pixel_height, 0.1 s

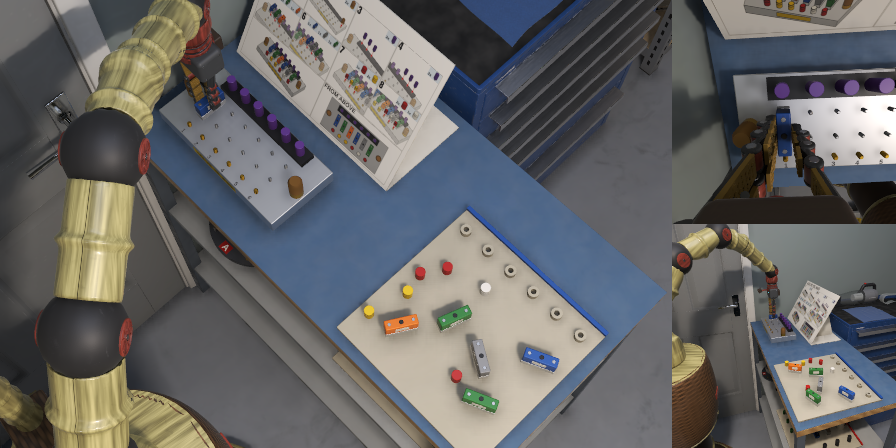R -278 1581 944, 0 100 0, 68 0 -74, 17. Camera 1658, -3 92 40, 100 3 0

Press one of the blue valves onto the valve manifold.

R207095078500500500483
